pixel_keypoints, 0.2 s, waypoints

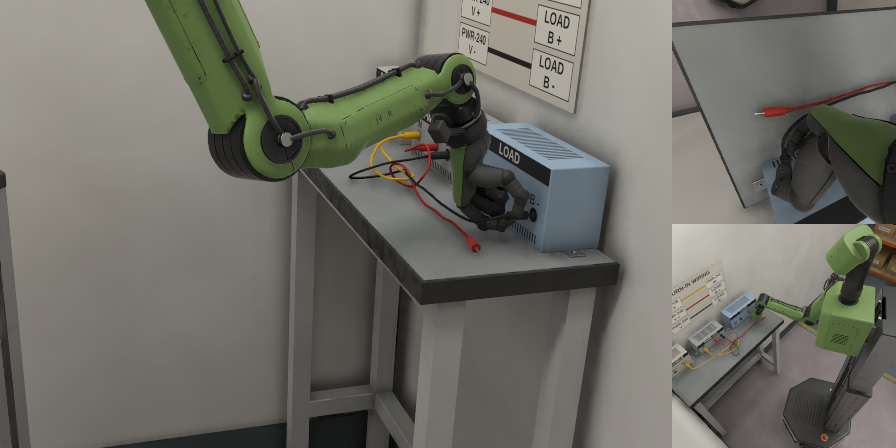R 250 -6 1222, 81 59 -4, -35 53 77, 2, tips 18 34 106, 18 58 107, 6 44 63, -10 43 56. Base. Camera 460, 4 -93 -36

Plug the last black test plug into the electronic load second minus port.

R612415500686487502680497499t502521488i504482489m500500500r500500500 B500500500
